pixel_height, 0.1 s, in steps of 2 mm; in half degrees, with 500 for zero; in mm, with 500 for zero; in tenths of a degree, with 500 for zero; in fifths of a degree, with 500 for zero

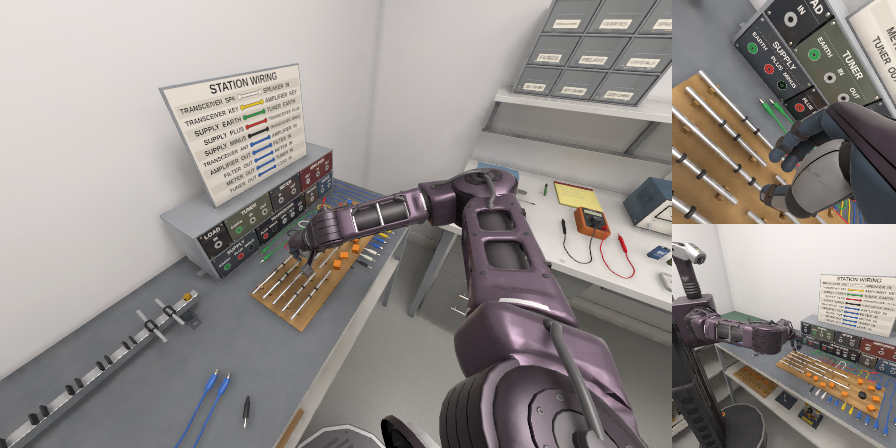R -83 469 381, 10 98 15, -83 0 56, 19, tips 12 24 105, 20 55 106, 5 56 105, -8 34 56, -18 33 50. Base. Head -28 42. Camera 1455, 0 67 74, 100 0 0

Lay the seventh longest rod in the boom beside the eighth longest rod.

R304262485500499500499t500501500i500500500m500500500l501500500 B500500500 E501500
